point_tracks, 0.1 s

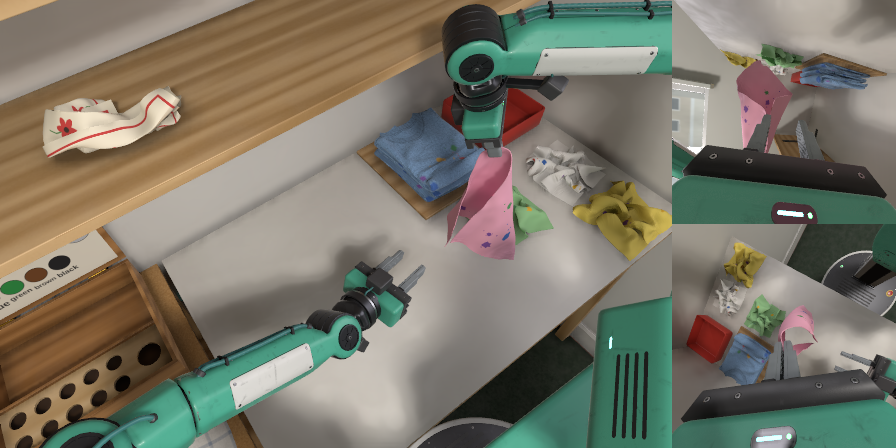R 250 -120 730, 40 47 79, -24 88 -40, 2. L 134 75 859, 67 -48 57, -74 -52 43, 38. Base. Camera 938, -7 -58 -81
0: (482.4, 94.0, 0.635)
1: (494.6, 140.7, 0.734)
2: (493.1, 152.1, 0.726)
10: (366.2, 300.8, 0.791)
11: (394.7, 255.1, 0.872)
12: (420.1, 272.8, 0.847)
base: (0.000, 0.000, 0.000)

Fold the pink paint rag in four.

0: (483.9, 92.3, 0.638)
1: (497.7, 141.1, 0.734)
2: (494.7, 152.4, 0.726)
10: (376.4, 298.5, 0.795)
11: (400.8, 251.6, 0.877)
12: (427.2, 268.0, 0.853)
